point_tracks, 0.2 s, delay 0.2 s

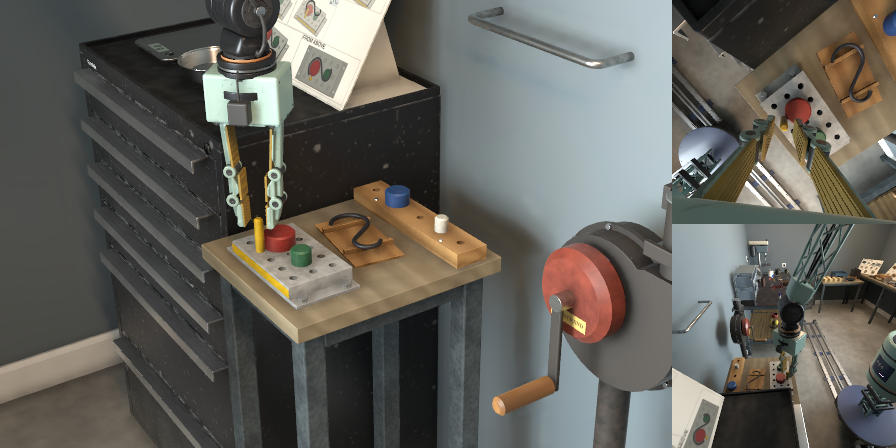R -126 -22 1798, 3 89 45, 97 8 -22, 35. Camera 858, -3 -89 -45
0: (251.7, 140.2, 1.743)
1: (240.5, 208.1, 1.804)
2: (273.2, 210.5, 1.791)

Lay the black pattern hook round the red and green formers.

0: (284.2, 113.7, 1.752)
1: (260.3, 178.1, 1.828)
2: (317.0, 188.9, 1.783)
